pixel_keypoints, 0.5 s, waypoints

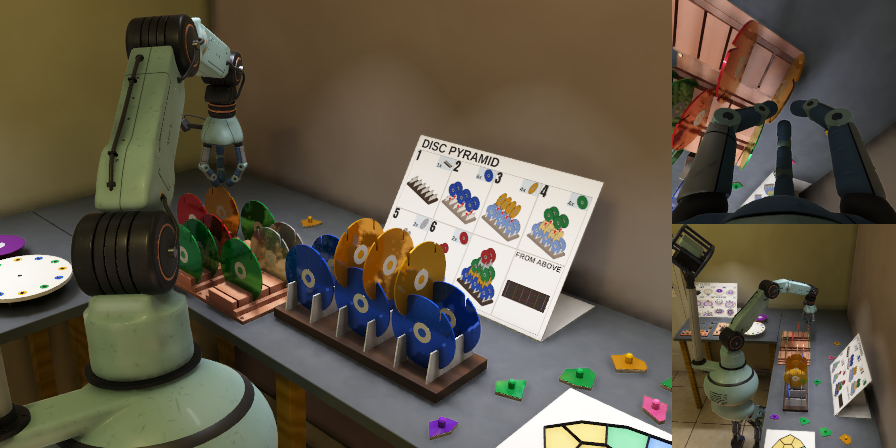R -255 -100 1662, -6 91 41, 71 -25 65, 18, tips 0 -17 146, 15 9 147, -14 9 146. Base. Camera 687, 1 -92 -38

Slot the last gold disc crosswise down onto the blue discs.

R387373506383451509390447502t500509500i493496500m507495500
